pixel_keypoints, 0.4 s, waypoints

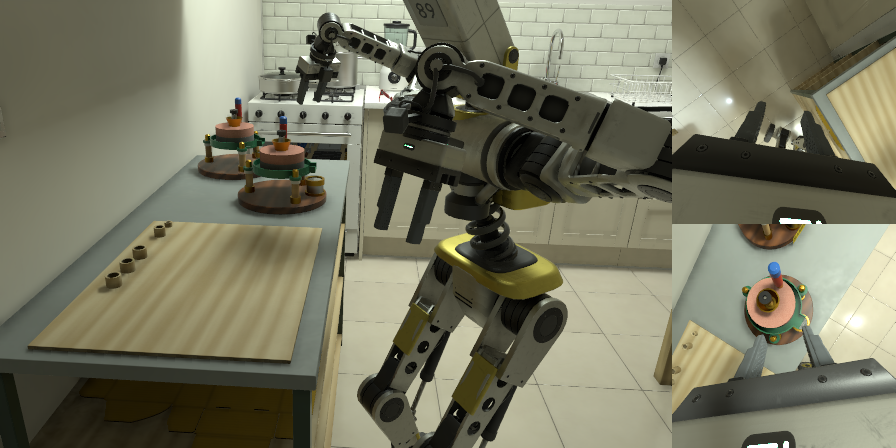R -74 -350 1573, -28 72 64, 77 -22 59, 50. L 83 5 754, -26 95 17, -63 -30 71, 50. Base. Camera 575, 2 -93 -37

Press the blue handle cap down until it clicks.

done
